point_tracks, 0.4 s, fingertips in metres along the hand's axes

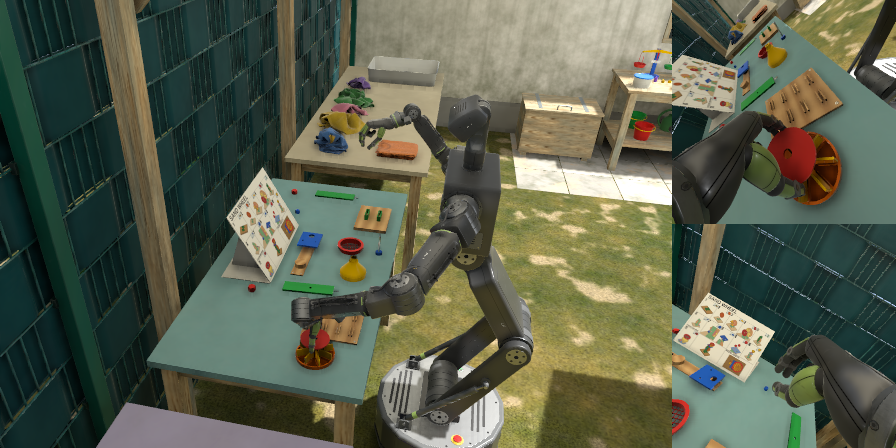R 124 -321 2291, -45 84 31, -89 -42 -15, 12, tips 15 33 124, 24 60 126, 6 61 125, -10 40 66, -21 39 60. L -67 353 1757, -2 85 53, -12 52 -84, 83, tips 15 2 124, 24 -96 126, 6 -96 125, -10 -42 56, -22 -42 51. Base. Camera 1282, 2 -85 -52
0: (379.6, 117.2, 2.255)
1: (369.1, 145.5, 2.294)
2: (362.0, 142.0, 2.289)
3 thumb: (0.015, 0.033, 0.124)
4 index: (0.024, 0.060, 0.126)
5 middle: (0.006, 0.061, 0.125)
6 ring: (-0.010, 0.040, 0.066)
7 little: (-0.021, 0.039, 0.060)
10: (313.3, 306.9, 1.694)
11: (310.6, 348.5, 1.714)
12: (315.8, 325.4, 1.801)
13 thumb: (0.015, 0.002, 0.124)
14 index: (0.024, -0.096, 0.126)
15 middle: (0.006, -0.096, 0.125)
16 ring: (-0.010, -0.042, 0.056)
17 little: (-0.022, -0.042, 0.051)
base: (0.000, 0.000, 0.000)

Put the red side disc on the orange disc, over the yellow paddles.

0: (379.4, 117.2, 2.255)
1: (369.0, 145.5, 2.294)
2: (361.9, 142.0, 2.289)
3 thumb: (0.016, 0.034, 0.124)
4 index: (0.024, 0.059, 0.126)
6 ring: (-0.010, 0.040, 0.065)
10: (313.5, 312.1, 1.691)
11: (311.1, 352.0, 1.716)
12: (315.9, 332.3, 1.791)
13 thumb: (0.017, -0.019, 0.125)
14 index: (0.024, -0.085, 0.127)
15 middle: (0.005, -0.086, 0.125)
16 ring: (-0.010, -0.043, 0.056)
17 little: (-0.021, -0.042, 0.051)
